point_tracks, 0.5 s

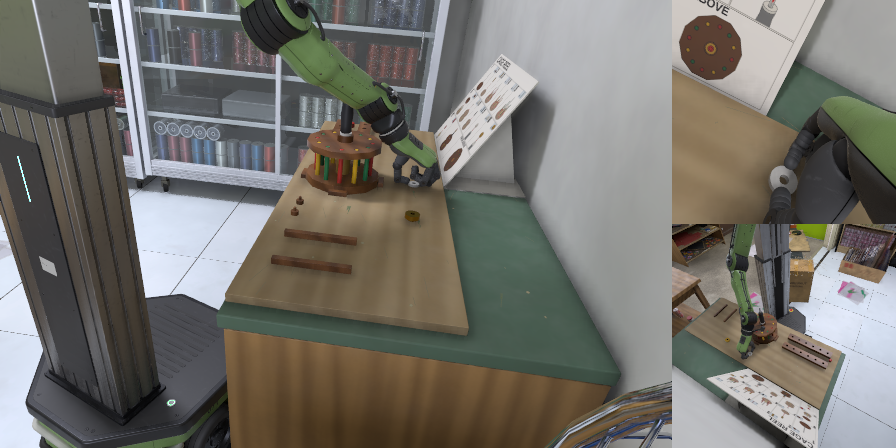R 181 -86 1058, -4 80 59, 98 14 -13, 11, tips 18 28 106, 18 63 108, 7 44 66, -10 41 58. Base. Camera 1169, 7 -88 -48
0: (421.1, 138.4, 0.987)
1: (406.6, 184.9, 1.060)
2: (419.9, 186.6, 1.056)
3: (0.018, 0.028, 0.106)
4: (0.018, 0.063, 0.108)
5: (0.007, 0.044, 0.066)
6: (-0.010, 0.041, 0.058)
base: (0.000, 0.000, 0.000)

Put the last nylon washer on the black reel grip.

0: (420.9, 119.4, 0.968)
1: (410.9, 168.9, 1.039)
2: (419.8, 169.3, 1.038)
3: (0.017, 0.029, 0.105)
4: (0.018, 0.058, 0.107)
5: (0.007, 0.045, 0.065)
